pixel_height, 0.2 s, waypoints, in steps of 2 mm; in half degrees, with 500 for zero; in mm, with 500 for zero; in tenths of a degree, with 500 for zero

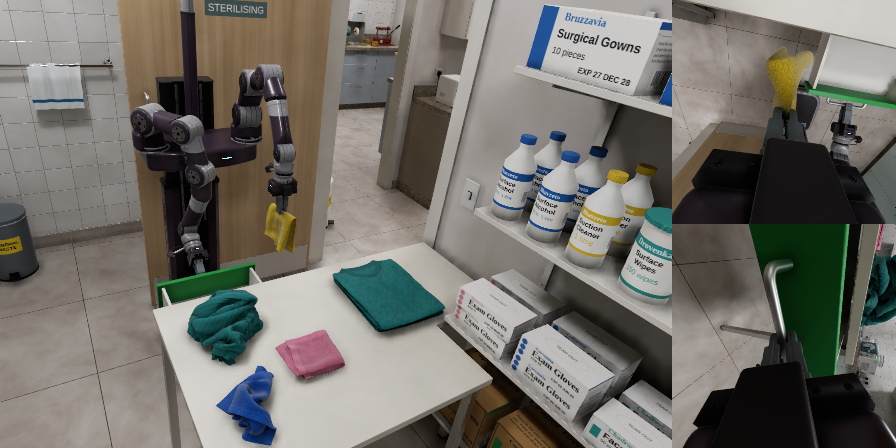R -405 1102 1457, 42 53 -74, 27 -85 -45, 12. L -119 805 1523, 0 100 1, -86 0 -51, 8. Base. Camera 1815, 5 48 87, 99 -10 0

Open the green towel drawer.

R201277357502500500488 L280209505501500499497 B492500500
